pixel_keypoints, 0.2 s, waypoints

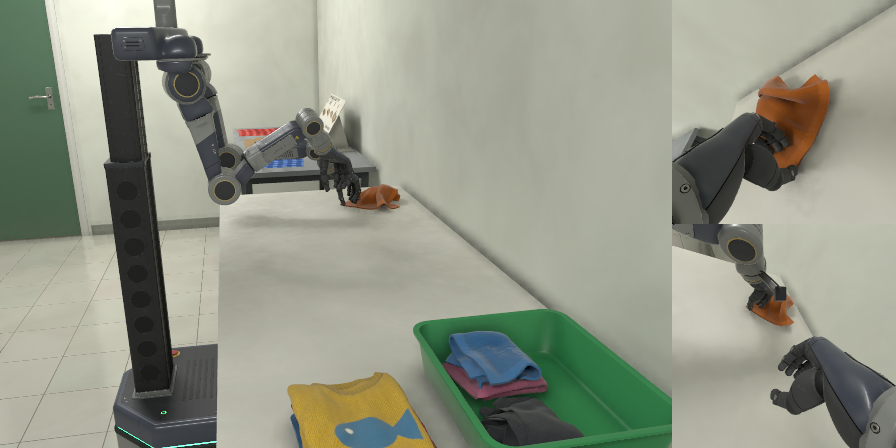R -12 -118 1775, 1 95 31, 64 -24 73, 30, tips 15 25 125, 21 69 125, 4 69 125, -13 70 122, -28 72 109. L 46 -84 2072, 4 94 33, -87 20 -46, 29, tips 15 -25 124, 21 -69 126, 4 -69 125, -13 -70 122, -28 -72 109. Base. Camera 1377, -1 -95 -31

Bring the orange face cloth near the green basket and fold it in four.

R495384500491444502499439498t500500499i500500500m500500500r500500500l500500500 L510417500505467499519463501t500501500i501500500m500500500r500499500l500500500
